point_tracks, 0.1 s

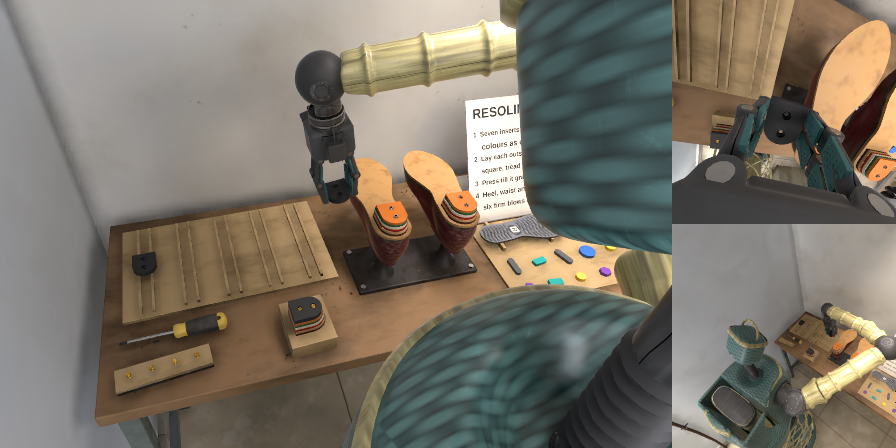R 1 -76 963, 10 70 71, 95 -27 13, 47. Base. Camera 822, 3 -74 -67
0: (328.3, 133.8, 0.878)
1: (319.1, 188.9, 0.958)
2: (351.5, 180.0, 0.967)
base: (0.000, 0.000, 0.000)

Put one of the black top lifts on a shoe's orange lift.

0: (358.3, 133.1, 0.869)
1: (346.2, 189.1, 0.949)
2: (377.2, 181.2, 0.957)
